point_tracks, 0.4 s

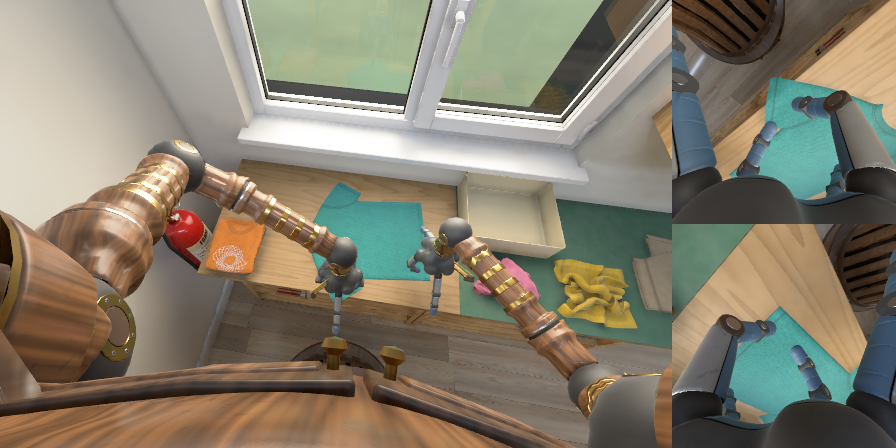R 311 156 1031, 0 47 88, -100 -2 1, 38, tips 0 -29 179, 146 0 157, 0 29 179, -146 0 157. L 13 206 1006, 0 47 88, -100 -8 4, 38, tips 0 29 179, 146 0 157, 0 -29 179, -146 0 158. Base. Camera 1896, 0 -47 -88
0: (435.9, 255.4, 0.925)
1: (434.1, 268.6, 1.031)
2: (417.1, 268.2, 1.032)
3: (0.000, -0.029, 0.179)
4: (0.146, 0.000, 0.157)
5: (0.000, 0.029, 0.179)
6: (-0.146, 0.000, 0.157)
10: (339.5, 273.0, 0.900)
11: (330.3, 283.8, 1.007)
12: (347.5, 285.3, 1.004)
13: (0.000, 0.029, 0.179)
14: (0.146, 0.000, 0.157)
15: (0.000, -0.029, 0.179)
16: (-0.146, 0.000, 0.158)
base: (0.000, 0.000, 0.000)

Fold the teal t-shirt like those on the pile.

0: (433.1, 258.8, 0.950)
1: (431.6, 271.3, 1.055)
2: (415.0, 270.9, 1.056)
3: (0.000, -0.028, 0.178)
4: (0.146, 0.000, 0.158)
5: (0.000, 0.028, 0.179)
6: (-0.146, 0.000, 0.158)
10: (338.9, 275.7, 0.924)
11: (330.3, 285.6, 1.032)
12: (347.1, 287.7, 1.028)
16: (-0.146, 0.000, 0.157)
